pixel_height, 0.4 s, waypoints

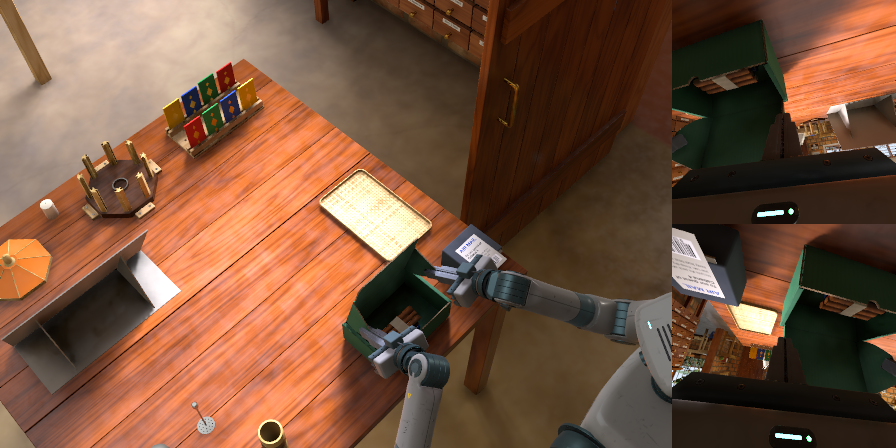R 144 1694 987, -63 57 53, -63 3 -78, 2. L -22 1694 826, -51 57 64, -80 -3 -60, 2. Base. Camera 1848, -5 83 56, 100 6 0

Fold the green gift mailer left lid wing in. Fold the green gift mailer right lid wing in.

R432282130516518524498 L373336129525482514498 B500500500
